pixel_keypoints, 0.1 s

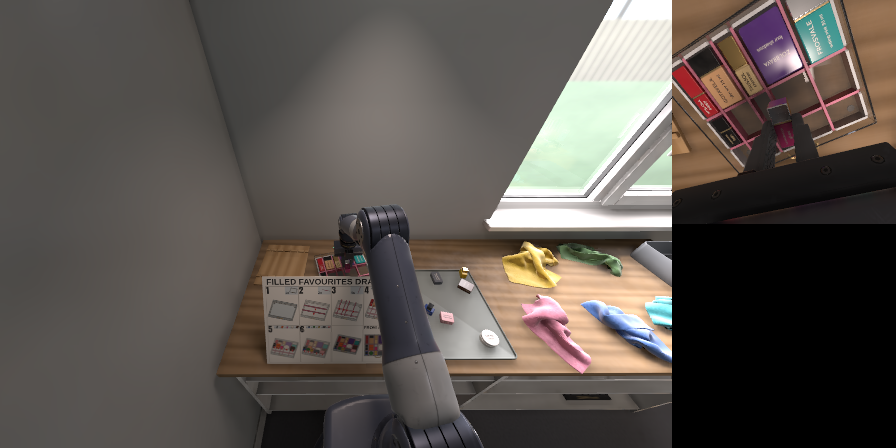R 48 168 947, 0 77 64, 100 -5 6, 21. Base. Camera 825, 0 -77 -64

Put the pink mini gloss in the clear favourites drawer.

R505531504502561504507559505 B500500500
